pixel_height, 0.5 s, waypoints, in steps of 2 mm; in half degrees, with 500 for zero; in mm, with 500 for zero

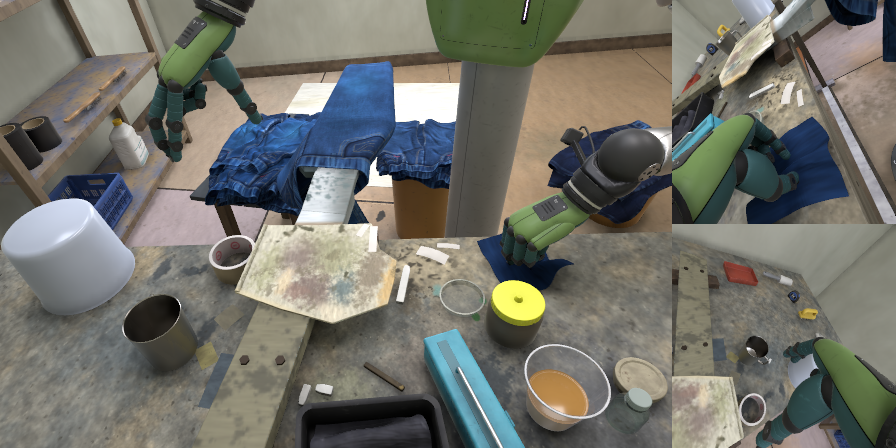R -187 268 481, 0 100 0, -81 0 -58, 96, tips 15 -12 123, 23 106 124, 6 106 125, -10 40 69, -21 39 64. L 255 557 482, -1 100 0, 99 1 12, 10, tips 15 -28 125, 15 -62 126, 6 -44 74, -10 -40 66, -21 -39 60. Camera 1393, -7 68 73, 99 11 0

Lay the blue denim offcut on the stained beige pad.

R214132562t500500500i500500500m500500500r500501497l500500497 L520257416500500499490t500489500i500501499m500500500r500500500l501500500
